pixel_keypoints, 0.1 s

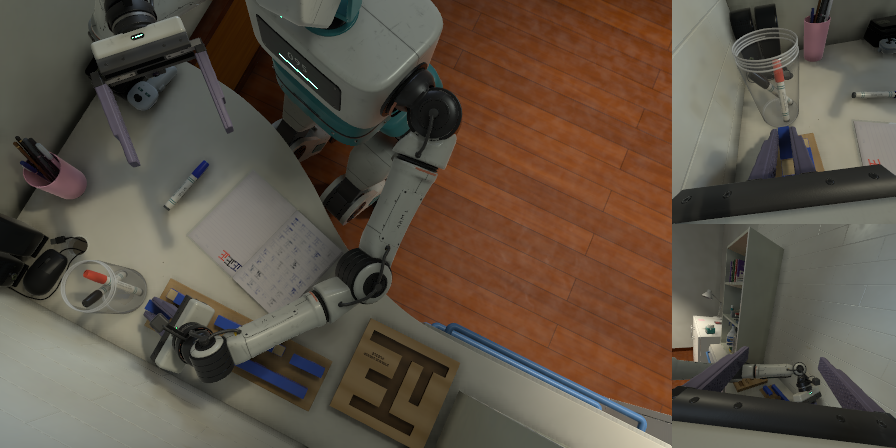R -221 -119 704, 39 92 -8, -92 37 -15, 128. L -371 175 1016, -64 -19 75, 46 -87 17, 21. Base. Camera 1104, 1 -19 -98

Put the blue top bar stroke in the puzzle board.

L350657499327622497322636500 B500500500
